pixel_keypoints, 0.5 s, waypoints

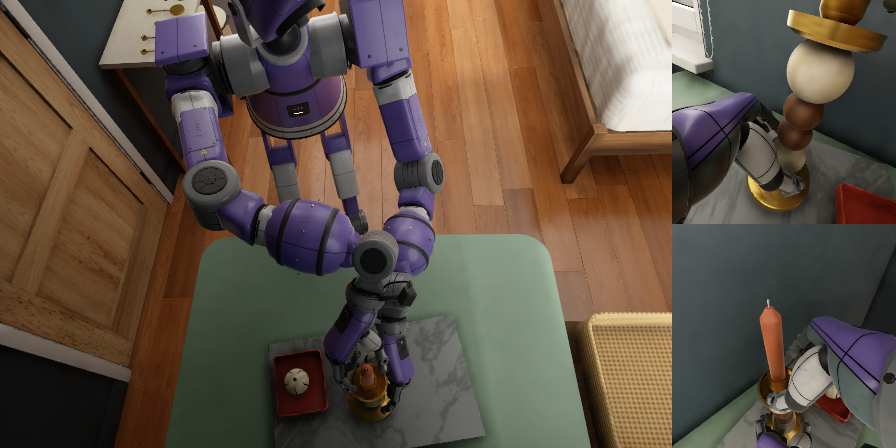R 51 261 755, 37 81 46, -86 49 -17, 30, tips 15 16 124, 15 77 126, 6 43 74, -10 40 66. L 74 344 906, -48 75 45, -63 -65 42, 45, tips 15 -6 124, 15 -88 125, 6 -43 71, -10 -41 62. Base. Camera 1828, -9 -47 -88

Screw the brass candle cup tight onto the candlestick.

R496636483533700483511722484t500500500m500500500r500500500 L567694500t500500500i500500500m500500503r500501503
